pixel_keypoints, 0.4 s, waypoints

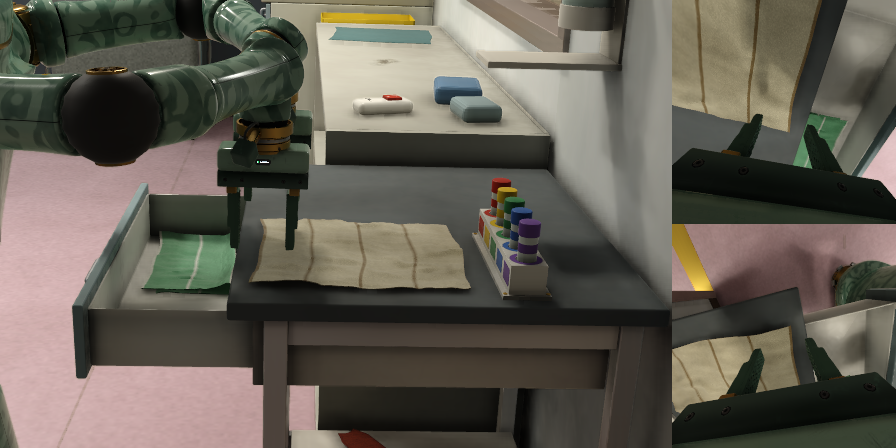R -93 18 1256, -4 95 32, -100 -3 -3, 58. L -94 -46 1455, -4 94 33, -100 -3 -3, 58. Base. Camera 1258, 3 -95 -32

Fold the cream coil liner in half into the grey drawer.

R530391508557527507495525509 L527340503498458504550460503 B500500500
